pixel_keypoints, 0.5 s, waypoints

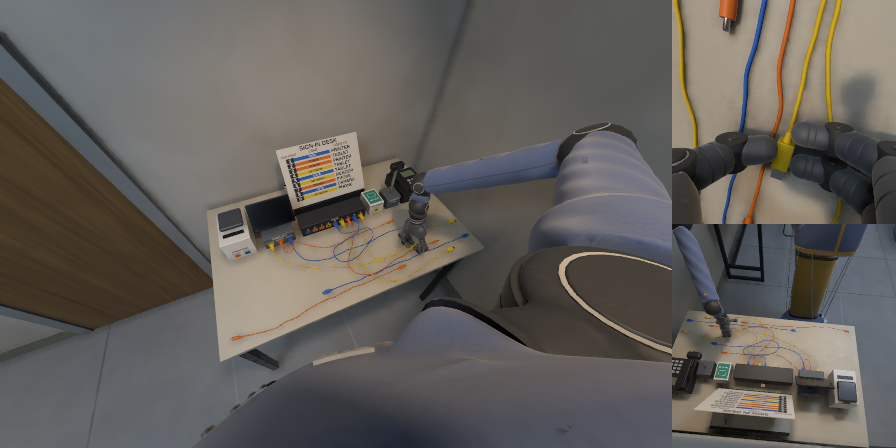R 371 114 1086, 14 72 68, -54 -52 66, 10, tips 0 -17 159, 15 15 161, -15 16 161. Base. Camera 937, 0 -61 -79

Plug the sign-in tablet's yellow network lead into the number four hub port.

R577509503576536506574534497t500504498i500497498m500496498 B500500500
